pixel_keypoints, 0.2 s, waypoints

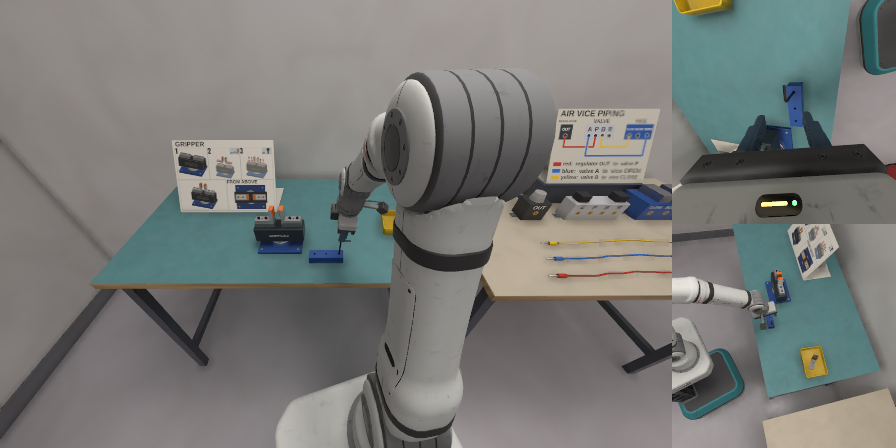R 19 18 748, -12 50 86, -2 86 -51, 53. Base. Head -17 41. Camera 669, 0 -75 -66

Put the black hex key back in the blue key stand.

R514480466505486479505525483 B500500500 E500500
